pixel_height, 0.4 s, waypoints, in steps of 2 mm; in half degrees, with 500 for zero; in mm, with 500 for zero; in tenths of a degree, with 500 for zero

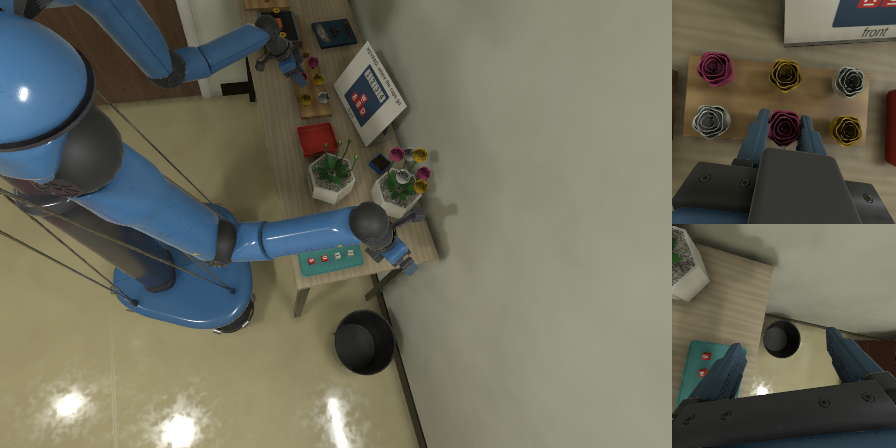R 263 824 269, 50 86 1, 54 -30 -79, 94. L 20 998 945, 49 87 8, 15 0 -99, 35. Base. Camera 1856, 13 92 38, 99 -14 0

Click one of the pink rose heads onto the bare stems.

R396253516 L304090471500500500490 B500500500
